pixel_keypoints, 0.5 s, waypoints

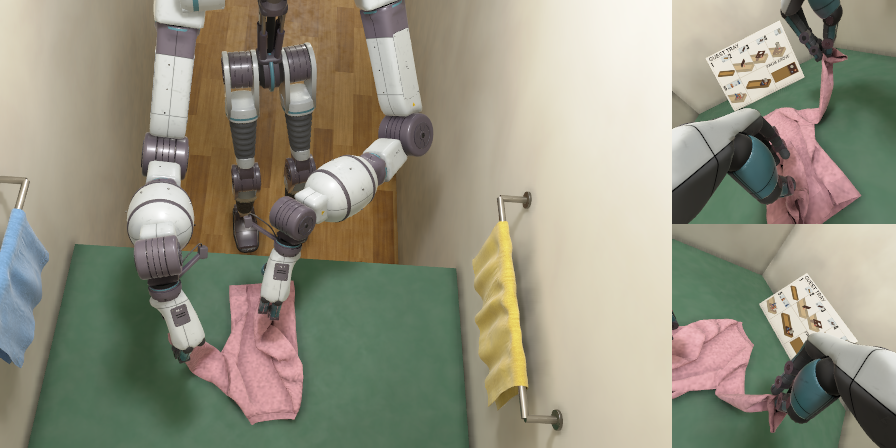R -341 269 1401, -28 52 80, 48 80 -36, 0, tips 21 43 152, 35 56 153, 6 57 153. L -175 185 1577, -25 44 86, -1 -89 45, 30, tips 21 -33 153, 30 -83 155, 6 -83 155. Base. Camera 2385, 11 -45 -88

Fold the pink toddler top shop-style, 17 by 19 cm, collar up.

R379643469375666476379677475t503522493i493488494m500495497 L479610488464616488461649485t500500500i500500500m500499500
